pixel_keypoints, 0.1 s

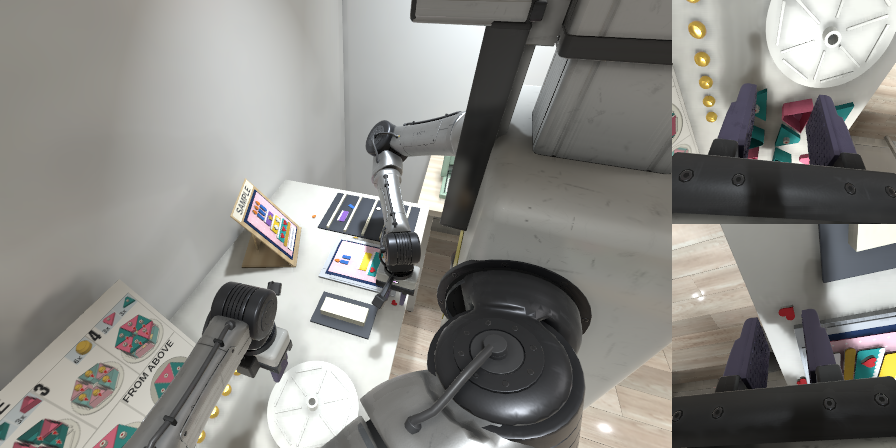R 154 184 852, 4 74 67, -92 -22 31, 31. L -126 254 592, 4 74 67, 94 20 -28, 44. Base. Camera 763, -4 -74 -67

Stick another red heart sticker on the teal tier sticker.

R562559503567609502548601503 L416655500 B500500500
